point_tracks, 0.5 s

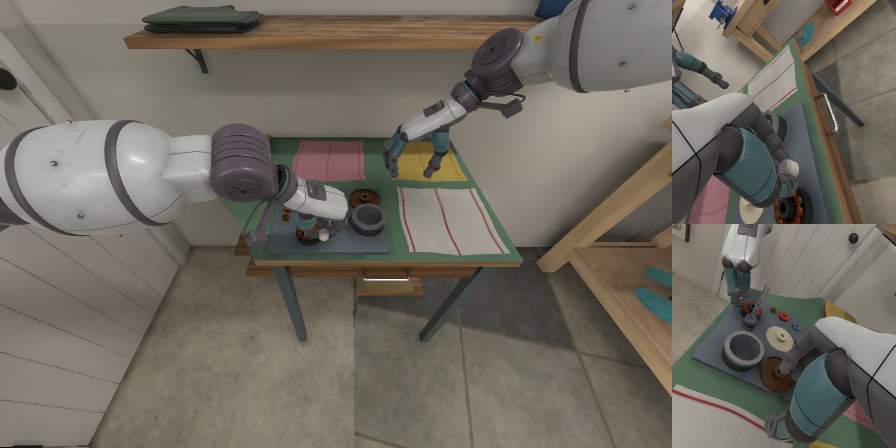R 187 -133 599, 0 67 74, -100 -7 7, 60, tips 21 18 153, 30 98 155, 6 98 154. L -29 15 548, -7 45 89, -97 18 -17, 8, tips 22 -39 153, 23 -79 154, 9 -54 81. Base. Head 0 48. Camera 1238, 0 -67 -74
0: (423.9, 121.3, 0.510)
1: (427.3, 170.0, 0.596)
2: (394.4, 168.1, 0.601)
3: (0.021, 0.018, 0.153)
4: (0.030, 0.098, 0.155)
5: (0.006, 0.098, 0.154)
10: (323.5, 201.4, 0.441)
11: (316.2, 230.8, 0.545)
12: (328.1, 228.5, 0.550)
13: (0.022, -0.039, 0.153)
14: (0.023, -0.079, 0.154)
15: (0.009, -0.054, 0.081)
base: (0.000, 0.000, 0.000)
head: (0.001, 0.838)

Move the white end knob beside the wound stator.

0: (423.8, 121.3, 0.510)
1: (427.4, 170.0, 0.596)
2: (394.2, 168.2, 0.601)
3: (0.022, 0.018, 0.153)
4: (0.030, 0.099, 0.155)
10: (288.2, 200.9, 0.445)
11: (288.4, 230.2, 0.549)
12: (297.1, 228.3, 0.553)
13: (0.022, -0.043, 0.151)
14: (0.024, -0.074, 0.153)
head: (-0.001, 0.838)
